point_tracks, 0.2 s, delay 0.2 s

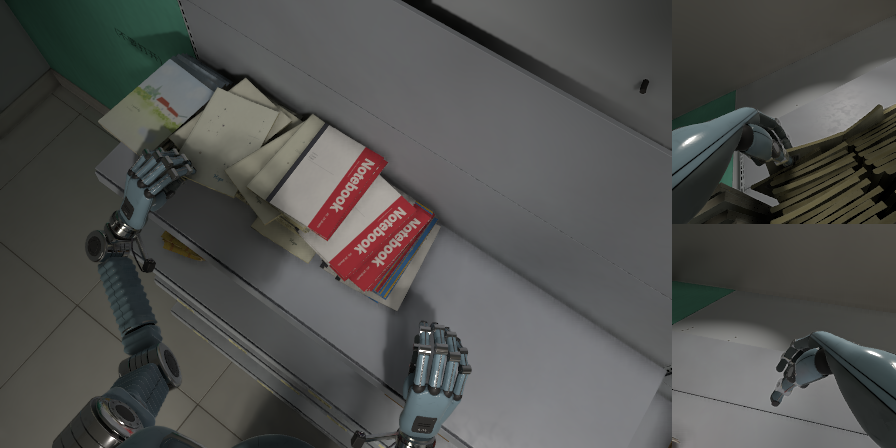R 142 183 995, 8 -85 52, 15 -51 -85, 40, tips 16 61 128, 25 117 128, 6 117 127, -11 118 122, -27 120 106. L -294 -101 1213, 79 -47 40, -17 46 87, 3, tips 16 -83 125, 25 -102 127, 7 -103 127, -11 -102 122, -27 -100 106. Camera 1192, 0 -39 -92
0: (422.6, 411.4, 0.932)
1: (418.2, 342.9, 1.020)
2: (428.2, 329.8, 0.969)
3: (0.016, 0.061, 0.128)
4: (0.025, 0.117, 0.128)
5: (0.006, 0.117, 0.127)
6: (-0.011, 0.118, 0.122)
7: (-0.027, 0.120, 0.106)
10: (129.9, 199.4, 1.165)
11: (186.0, 174.6, 1.223)
12: (185.5, 168.4, 1.203)
13: (0.016, -0.083, 0.125)
14: (0.025, -0.102, 0.127)
15: (0.007, -0.103, 0.127)
16: (-0.011, -0.102, 0.122)
17: (-0.027, -0.100, 0.106)

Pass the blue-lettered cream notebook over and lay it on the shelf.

0: (422.6, 411.3, 0.932)
1: (418.1, 342.8, 1.020)
2: (428.2, 329.7, 0.969)
3: (0.016, 0.060, 0.128)
5: (0.006, 0.117, 0.128)
10: (115.9, 196.7, 1.166)
11: (172.7, 171.7, 1.222)
12: (172.1, 166.3, 1.205)
13: (0.017, -0.096, 0.119)
14: (0.023, -0.092, 0.124)
15: (0.007, -0.098, 0.126)
16: (-0.011, -0.100, 0.122)
